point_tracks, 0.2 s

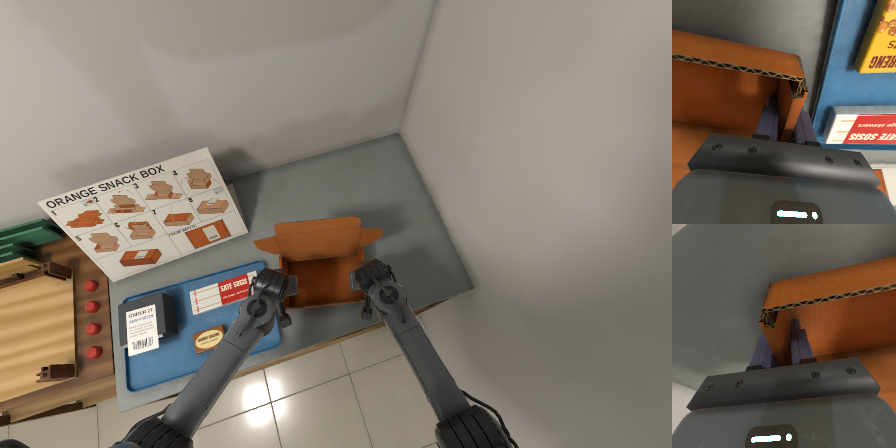R 82 167 962, -2 21 98, -100 9 -4, 21. L -151 187 954, -1 21 98, -100 9 -3, 20. Base. Head 12 68. Camera 976, 0 -38 -93
0: (367.4, 277.9, 0.845)
1: (369.7, 279.0, 0.963)
2: (355.8, 280.4, 0.961)
10: (277.0, 285.6, 0.837)
11: (276.7, 287.4, 0.954)
12: (290.3, 286.1, 0.955)
base: (0.000, 0.000, 0.000)
head: (0.209, 1.186)

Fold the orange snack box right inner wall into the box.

0: (367.6, 278.5, 0.846)
1: (371.3, 279.5, 0.964)
2: (354.6, 281.0, 0.962)
10: (276.7, 286.5, 0.839)
11: (274.8, 288.1, 0.955)
12: (291.8, 286.4, 0.957)
head: (0.206, 1.186)
